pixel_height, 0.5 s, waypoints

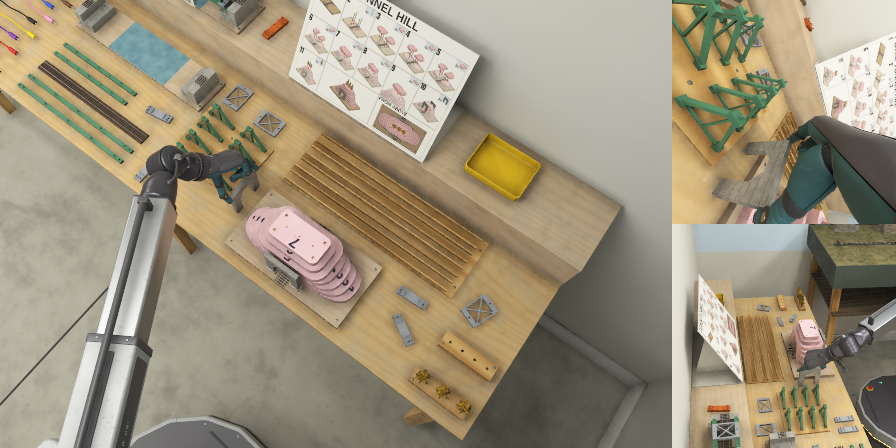R -232 1306 611, 41 87 -29, 57 1 82, 58, tips 15 -6 122, 16 101 119, 6 33 80, -8 30 72, -16 31 63. Base. Camera 1386, 0 93 36, 100 0 0

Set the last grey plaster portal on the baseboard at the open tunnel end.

R238173127499500500484t501517501i501485503m500499492r500499493l500500495 B500500500
